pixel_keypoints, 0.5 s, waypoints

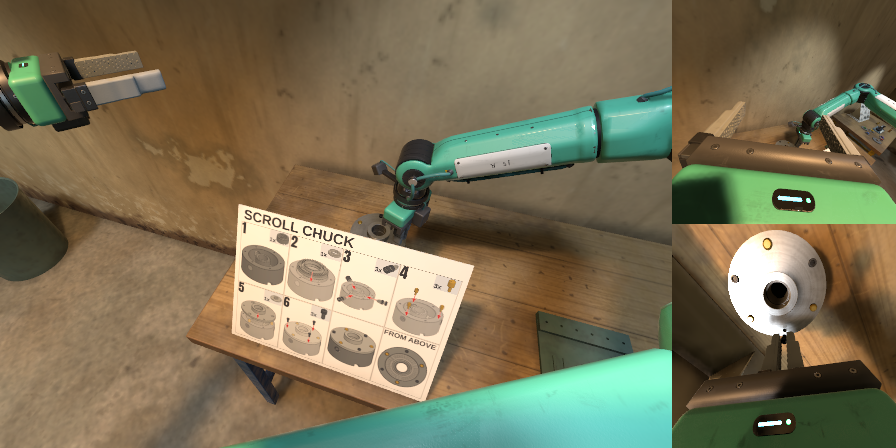R 149 28 729, 1 65 76, 66 -57 49, 9. L -247 -195 398, 80 -41 44, 60 51 -61, 110. Base. Camera 687, 0 -64 -76

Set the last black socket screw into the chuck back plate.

R571466512560523513564516507 L189301500 B500500500
